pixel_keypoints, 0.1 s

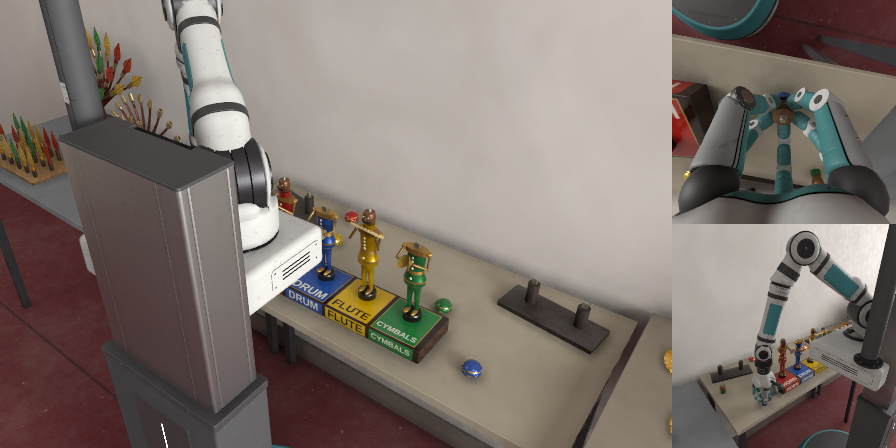R -306 61 1529, 0 85 53, -13 -53 84, 22, tips 0 -21 146, 19 -7 146, 10 15 146, -11 14 146, -19 -6 146. Base. Camera 905, 0 -85 -53

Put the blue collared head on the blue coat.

R376471498381535502382527494t500515492i478507487m487482487r513482487l521507487 B500500500
